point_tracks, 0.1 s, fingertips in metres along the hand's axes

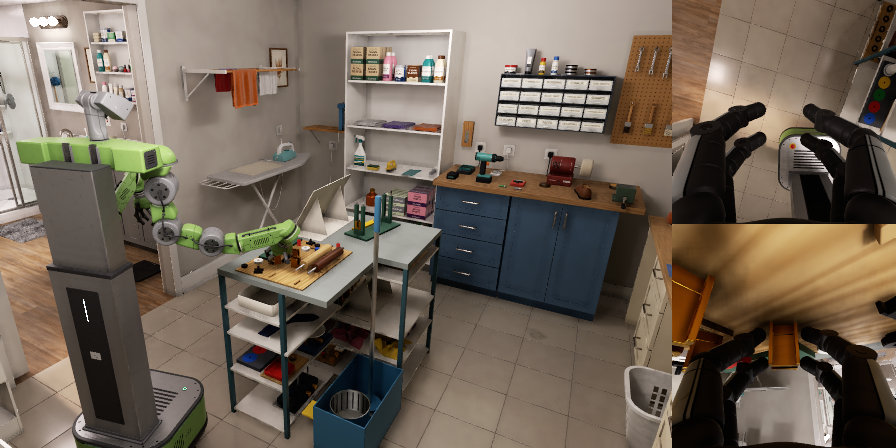R -270 154 2018, -30 50 81, -89 15 -43, 36, tips 18 -26 147, 18 26 147, -18 26 146, -18 -26 147. L -934 -16 2227, 6 82 58, 97 10 -24, 38, tips 18 27 147, 18 -27 147, -18 -28 147, -18 27 147. Base. Camera 896, 1 -94 -35
0: (281.2, 244.8, 1.921)
1: (281.5, 255.8, 2.030)
2: (269.9, 258.0, 2.006)
3 thumb: (0.018, -0.026, 0.147)
4 index: (0.018, 0.026, 0.147)
5 middle: (-0.018, 0.026, 0.146)
6 ring: (-0.018, -0.026, 0.147)
10: (141.6, 199.6, 2.158)
11: (154.0, 220.4, 2.220)
12: (143.9, 219.3, 2.234)
13 thumb: (0.018, 0.027, 0.147)
14 index: (0.018, -0.027, 0.147)
15 middle: (-0.018, -0.028, 0.147)
16 ring: (-0.018, 0.027, 0.147)
base: (0.000, 0.000, 0.000)

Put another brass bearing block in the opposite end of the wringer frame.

0: (281.1, 244.8, 1.921)
1: (280.9, 255.9, 2.029)
2: (270.6, 257.9, 2.008)
3 thumb: (0.018, -0.022, 0.147)
4 index: (0.018, 0.022, 0.147)
5 middle: (-0.018, 0.023, 0.146)
6 ring: (-0.018, -0.022, 0.147)
10: (141.5, 199.6, 2.158)
11: (153.9, 220.4, 2.220)
12: (143.9, 219.3, 2.234)
14 index: (0.018, -0.026, 0.147)
